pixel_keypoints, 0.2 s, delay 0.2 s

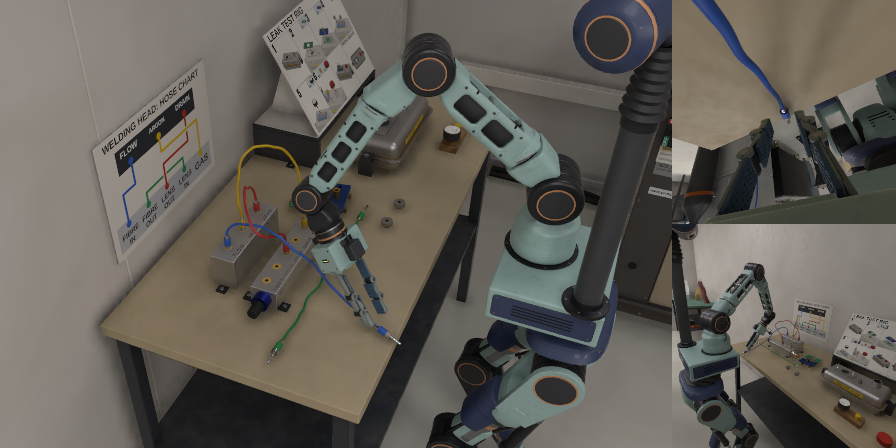R 75 181 1596, 44 86 26, 61 -50 61, 36. Base. Camera 1204, 0 -78 -63

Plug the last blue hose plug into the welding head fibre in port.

R519572503536655503550632503 B500500500
